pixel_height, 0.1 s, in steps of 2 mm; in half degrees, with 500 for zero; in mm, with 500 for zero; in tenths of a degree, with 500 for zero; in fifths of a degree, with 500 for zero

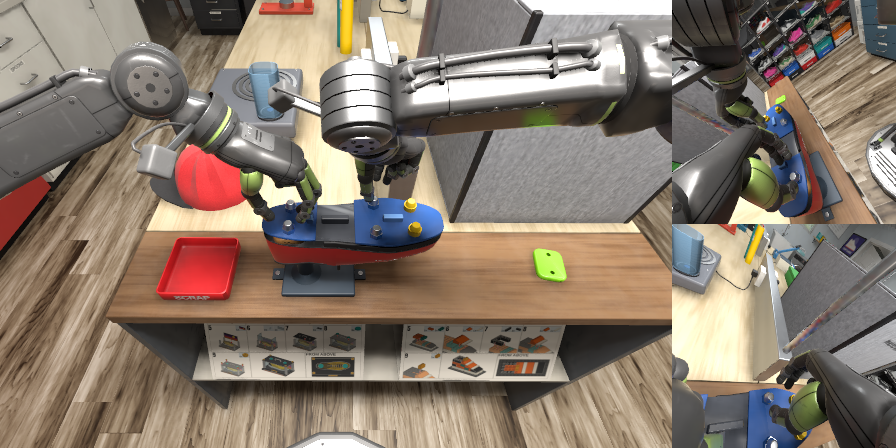R 62 351 373, 2 100 3, 49 -4 87, 30, tips 15 25 124, 24 69 125, 6 70 125, -10 40 66, -21 39 60. L -73 354 318, 4 100 -1, -100 3 -9, 30, tips 15 -24 124, 24 -69 125, 6 -69 125, -10 -40 66, -21 -39 60. Base. Head 0 50. Camera 1393, 0 77 64, 100 0 0

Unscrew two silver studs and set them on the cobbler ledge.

R375194509500500500500t500500500i500500500m500500500r500500500l500500500 L286219508500500500501t500500500i500500500m500500499r500500500l500500500 B500500500
